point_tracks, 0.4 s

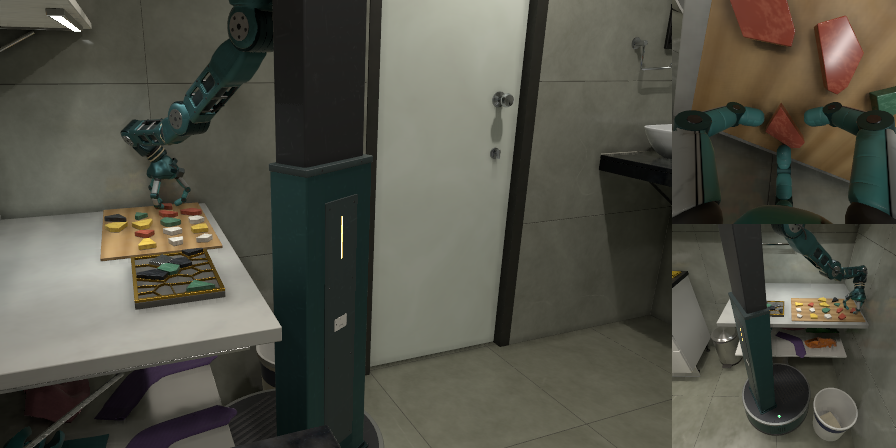R -535 -56 1719, -1 96 29, -94 9 -34, 50, tips 0 -33 139, 29 17 139, -29 17 139. Base. Camera 470, 1 -96 -29
0: (162.1, 167.6, 1.685)
1: (176.8, 204.2, 1.731)
2: (153.6, 206.0, 1.707)
3: (0.000, -0.033, 0.139)
4: (0.029, 0.017, 0.139)
5: (-0.029, 0.017, 0.139)
base: (0.000, 0.000, 0.000)

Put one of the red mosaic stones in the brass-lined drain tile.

0: (162.3, 168.1, 1.685)
1: (174.9, 204.8, 1.729)
2: (155.8, 206.3, 1.710)
3: (0.000, -0.028, 0.137)
4: (0.021, 0.012, 0.137)
5: (-0.022, 0.013, 0.137)
